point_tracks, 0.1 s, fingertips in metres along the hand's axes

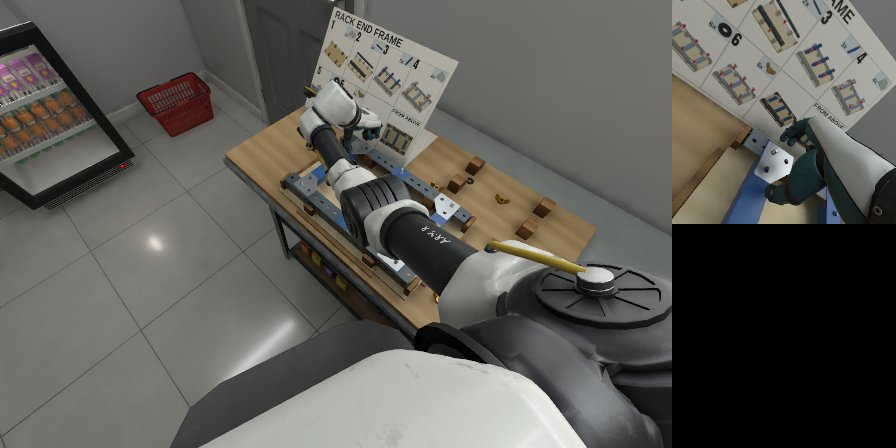R 65 -232 872, 4 53 85, 70 -62 36, 68, tips 15 5 124, 24 88 126, 6 89 125, -10 40 66, -22 40 59. Base. Head -26 57. Camera 709, 0 -54 -84
0: (359.4, 105.1, 0.770)
1: (347.5, 149.6, 0.856)
2: (368.3, 133.1, 0.887)
3 thumb: (0.015, 0.005, 0.124)
4 index: (0.024, 0.088, 0.126)
5 middle: (0.006, 0.089, 0.125)
6 ring: (-0.010, 0.040, 0.066)
7 little: (-0.022, 0.040, 0.059)
base: (0.000, 0.000, 0.000)
head: (-0.451, 1.001)

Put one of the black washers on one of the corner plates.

0: (360.0, 99.5, 0.756)
1: (347.8, 145.3, 0.842)
2: (369.0, 128.7, 0.873)
6 ring: (-0.010, 0.041, 0.066)
7 little: (-0.021, 0.039, 0.059)
